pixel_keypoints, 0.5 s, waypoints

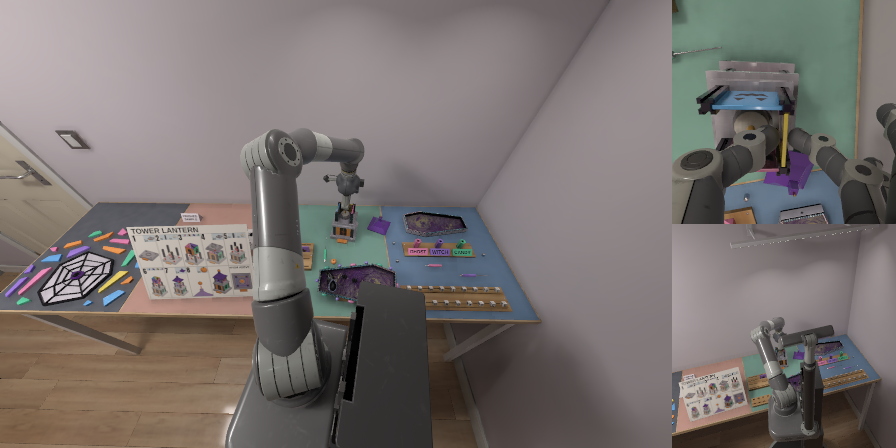R 51 -94 1023, 1 60 80, 21 -79 58, 7, tips 0 -17 175, 30 95 176, 0 14 178, -30 94 176. Base. Head -78 48. Camera 859, 0 -67 -74

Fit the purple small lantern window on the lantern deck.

R510433476509468474510458483t500497500i500529482m500502500r500530482
